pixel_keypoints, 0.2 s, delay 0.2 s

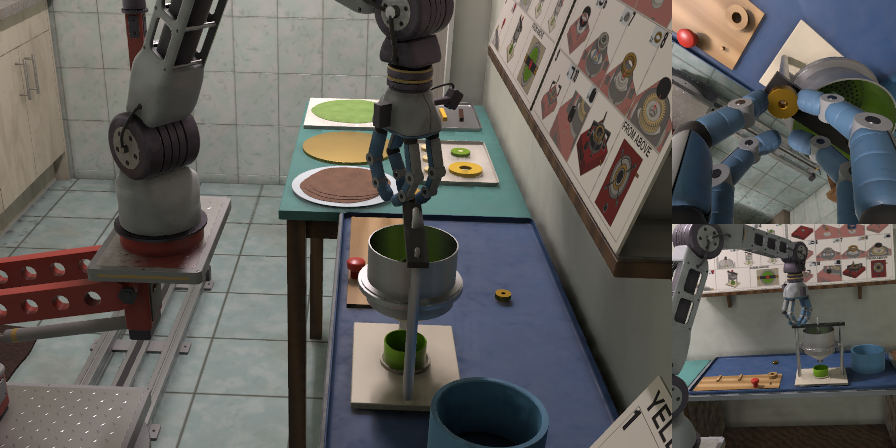R 92 -44 1116, -2 90 43, 58 36 -73, 20, tips 18 -18 147, 18 18 147, -18 11 144, -18 -10 144. Camera 675, 2 -91 -42

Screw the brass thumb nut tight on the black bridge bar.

R567322514565440510560449517t500507497i499490497m500498499r500502499
